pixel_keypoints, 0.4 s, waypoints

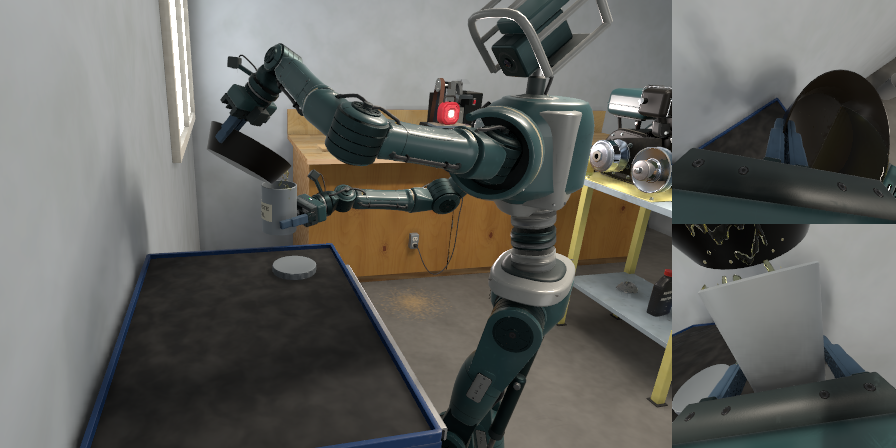R -155 -15 1244, -84 27 -47, -54 -31 78, 89. L -244 -191 1048, -67 62 41, 49 -4 87, 3. Camera 483, 3 -94 -34

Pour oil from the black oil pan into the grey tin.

R479472500448498505433482495 L422306500391366497386365502
